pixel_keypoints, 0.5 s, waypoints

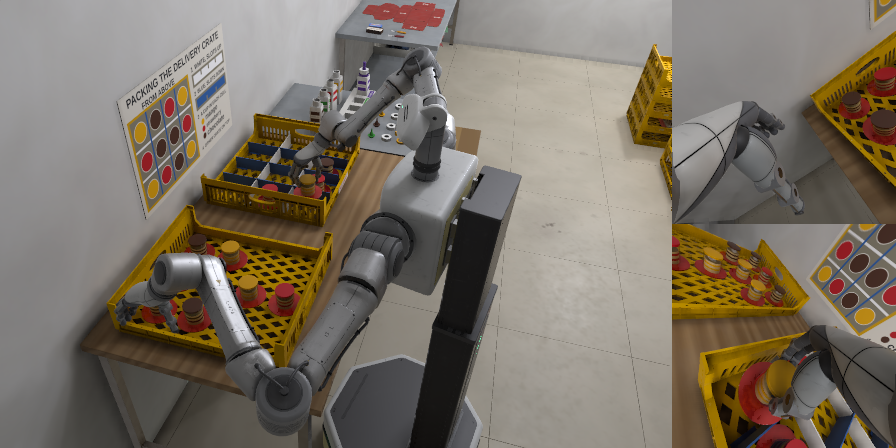R -105 -154 1983, -2 78 63, -94 20 -28, 51, tips 13 15 134, 25 81 135, 7 81 136, -11 47 60. L -429 225 1294, -2 78 63, 95 20 -22, 104, tips 9 10 133, 25 -112 135, 6 -113 135, -11 -113 131. Base. Camera 2032, 2 -78 -63

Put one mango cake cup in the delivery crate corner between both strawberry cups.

R470401507477441505462445507t501513498i499494499m500494498r500499500 L307587500 B500500500
